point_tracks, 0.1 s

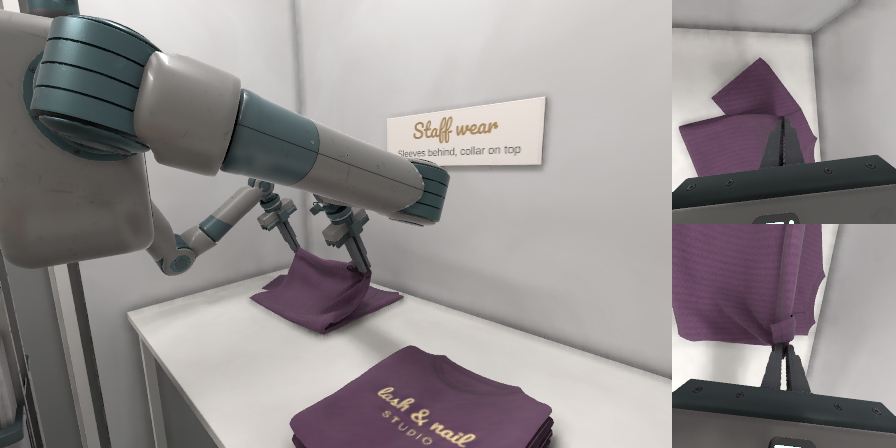R 79 119 1003, 37 81 46, 66 -58 48, 8. L -146 81 1258, 37 81 45, 65 -58 49, 4. Base. Camera 454, -4 -98 -18
0: (347.7, 231.4, 0.948)
1: (359.7, 268.1, 0.996)
2: (365.8, 261.8, 1.010)
10: (279.0, 218.2, 1.204)
11: (296.3, 243.6, 1.264)
12: (291.6, 247.7, 1.252)
base: (0.000, 0.000, 0.000)

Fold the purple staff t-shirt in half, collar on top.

0: (348.6, 232.0, 0.950)
1: (360.6, 268.6, 0.998)
2: (366.6, 262.4, 1.012)
10: (279.6, 218.9, 1.206)
11: (296.7, 244.3, 1.266)
12: (292.4, 248.0, 1.255)
